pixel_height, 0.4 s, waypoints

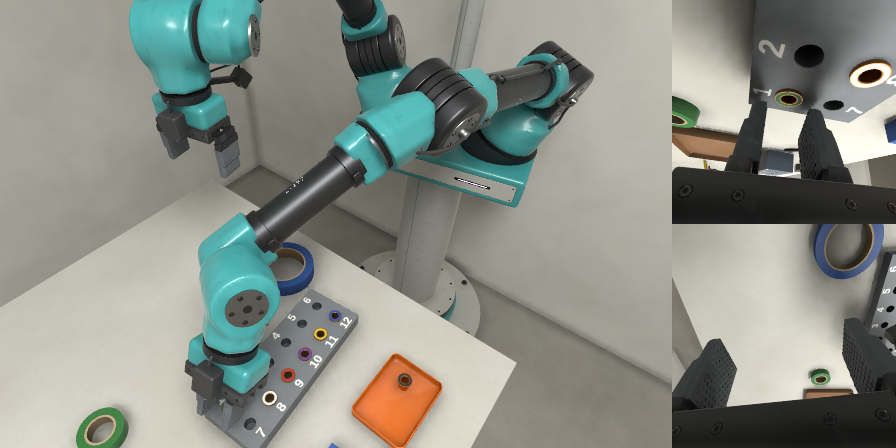R -211 388 560, 0 100 0, 88 0 -47, 94. L -156 578 244, -22 91 -36, 87 1 -50, 31. Camera 632, 0 69 72, 100 0 0

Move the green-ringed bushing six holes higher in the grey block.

R202155244 L222408046
